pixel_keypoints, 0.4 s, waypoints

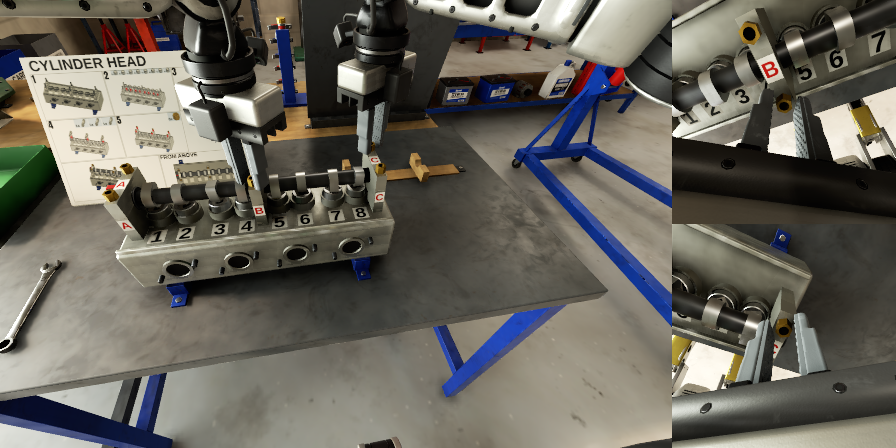R 57 -133 450, 0 70 72, 70 -51 50, 21. L -117 -66 385, 0 70 72, 90 32 -31, 21. Base. Head -9 46. Camera 434, 0 -69 -72

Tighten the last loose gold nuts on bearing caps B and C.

R542251499537385491531367508 L390292500429421535400434467 B500500500
